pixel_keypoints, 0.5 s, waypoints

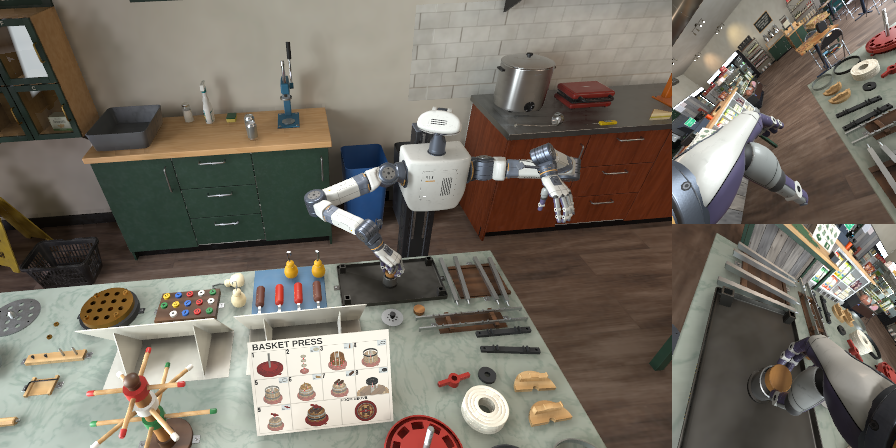R 226 194 1679, 3 78 62, 91 24 -34, 36, tips 15 21 124, 24 72 126, 6 71 125, -10 43 56, -22 42 51. L 791 -39 1503, 7 91 40, -17 -38 91, 96, tips 15 12 123, 21 -106 124, 4 -106 125, -13 -107 122, -28 -104 102. Base. Camera 1274, -3 -78 -62

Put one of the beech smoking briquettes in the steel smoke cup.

R555538504549569502558573505t503527492i498484496m500487496r500500500l500500500 L716437500
